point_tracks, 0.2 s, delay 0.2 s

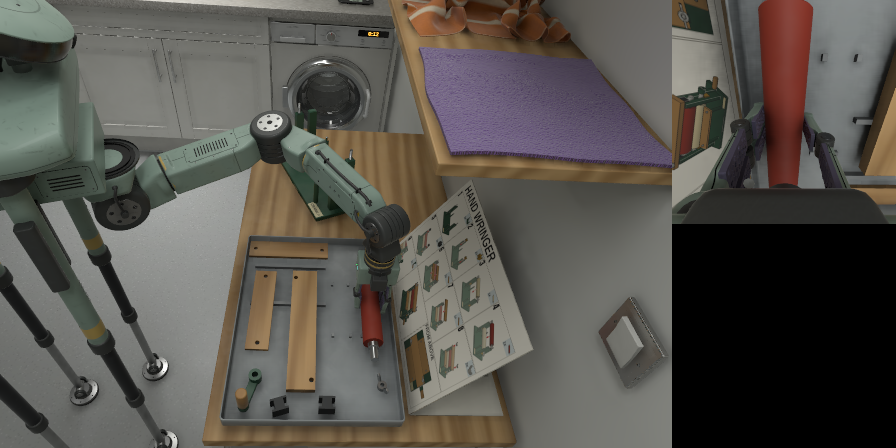R 78 176 1031, -7 70 71, -100 -3 -7, 43. Base. Camera 890, 7 -70 -71
0: (376.3, 266.7, 0.946)
1: (382.8, 300.3, 1.033)
2: (355.4, 299.8, 1.029)
base: (0.000, 0.000, 0.000)

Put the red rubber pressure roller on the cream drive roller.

0: (371.9, 221.2, 0.929)
1: (377.0, 258.9, 1.016)
2: (353.5, 259.2, 1.011)
